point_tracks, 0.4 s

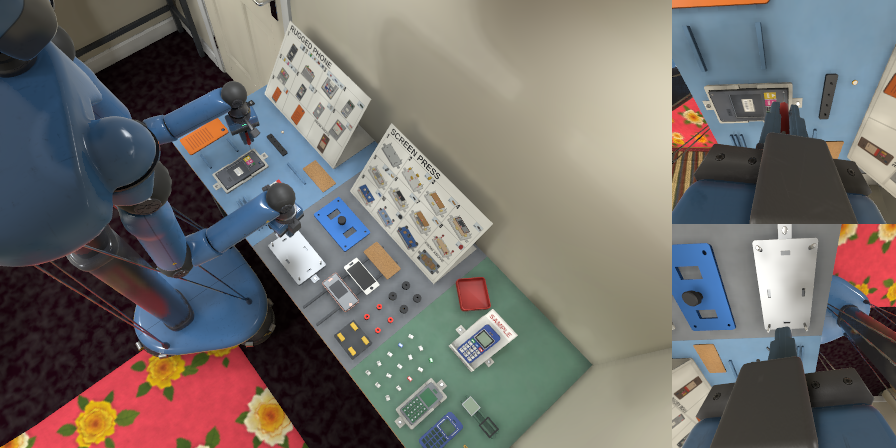R -141 23 1377, 0 41 91, -68 67 -30, 0. L -299 -290 1553, 0 40 91, 90 -39 17, 14. Base. Camera 1407, 0 -40 -92
0: (283.9, 213.7, 1.267)
1: (290.3, 228.4, 1.380)
2: (285.5, 232.9, 1.374)
10: (239.8, 115.3, 1.444)
11: (251.2, 135.4, 1.556)
12: (241.9, 139.0, 1.550)
base: (0.000, 0.000, 0.000)

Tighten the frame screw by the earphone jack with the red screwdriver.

0: (283.9, 213.7, 1.267)
1: (290.3, 228.4, 1.380)
2: (285.4, 232.9, 1.374)
10: (239.8, 115.8, 1.442)
11: (247.2, 135.1, 1.556)
12: (245.6, 140.1, 1.548)
